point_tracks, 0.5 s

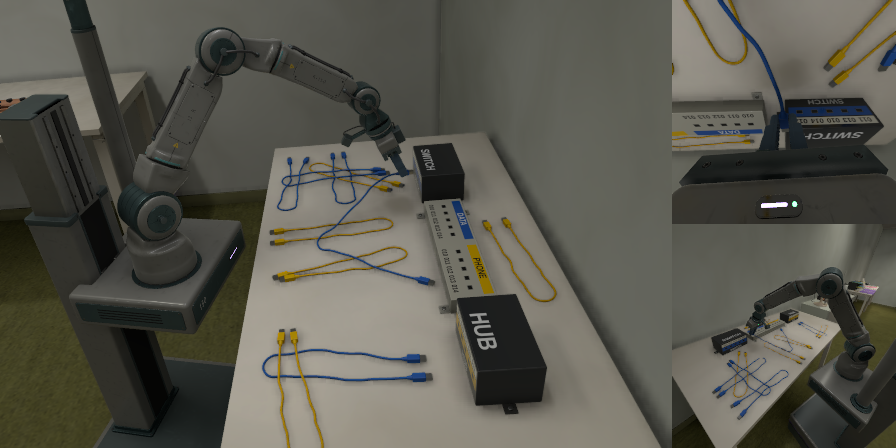R 171 -140 1503, 48 72 50, -9 -53 84, 13. Base. Camera 816, -8 -84 -54
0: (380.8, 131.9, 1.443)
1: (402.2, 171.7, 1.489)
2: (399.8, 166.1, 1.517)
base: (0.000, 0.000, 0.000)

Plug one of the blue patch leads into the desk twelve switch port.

0: (383.0, 145.7, 1.504)
1: (403.2, 183.1, 1.552)
2: (402.4, 179.5, 1.569)
